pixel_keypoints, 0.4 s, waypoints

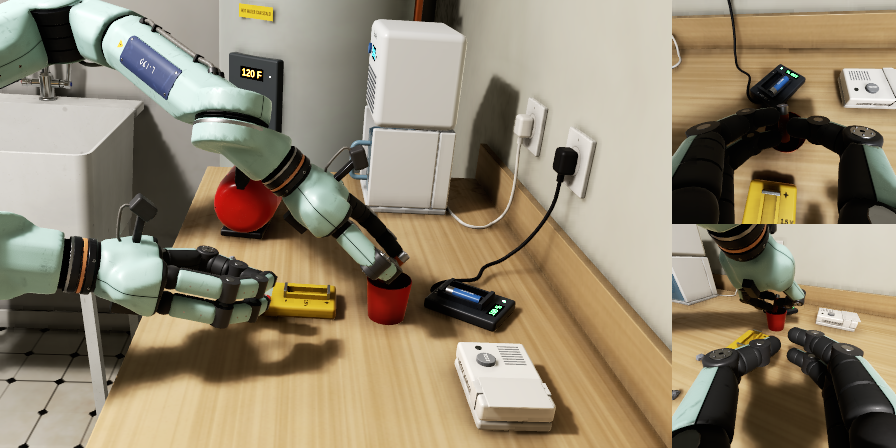R -98 71 791, 89 15 44, 36 38 -85, 8, tips 0 -16 177, 15 14 178, -15 15 178. L 73 55 884, 69 61 38, 15 39 -91, 6, tips 0 14 159, 15 -14 162, -15 -14 161. Camera 460, 6 -92 -38

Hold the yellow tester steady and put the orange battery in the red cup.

R313572500413582498418596502t500500500i500500500m500500500 L490475499554564502551554496t500480485i500519487m500519487
